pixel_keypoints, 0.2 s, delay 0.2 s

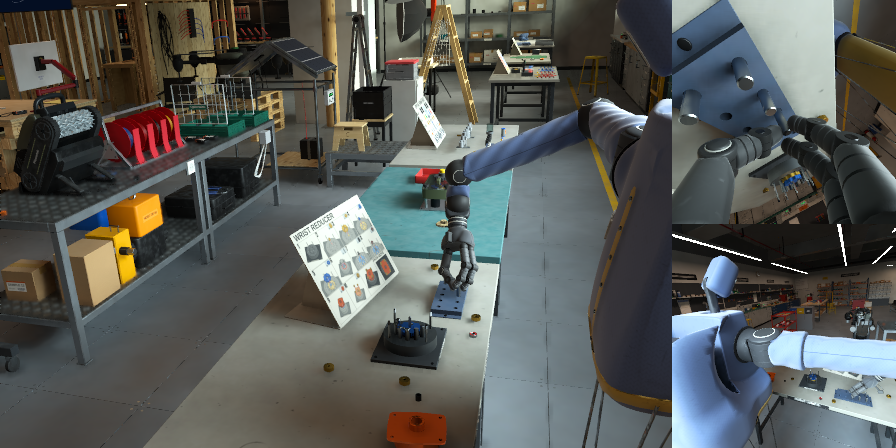R 366 180 1871, -8 94 -34, 65 -21 -73, 1, tips 0 -13 176, 15 13 178, -15 7 177. Base. Camera 871, -5 -94 -33

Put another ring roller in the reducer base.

R619518495617574493621573496t500503499i500495498m500500501 B500500500
